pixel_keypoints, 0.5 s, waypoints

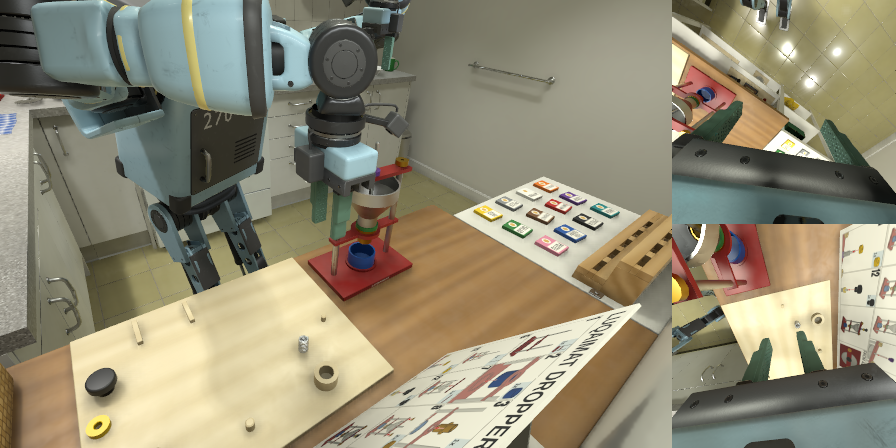R -11 -3 476, -7 82 56, 59 49 -64, 35. L 97 -377 818, -6 83 56, 48 -46 74, 110. Base. Camera 488, 6 -83 -56

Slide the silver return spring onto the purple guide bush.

R471504525460588521480625522 L546178500 B500500500
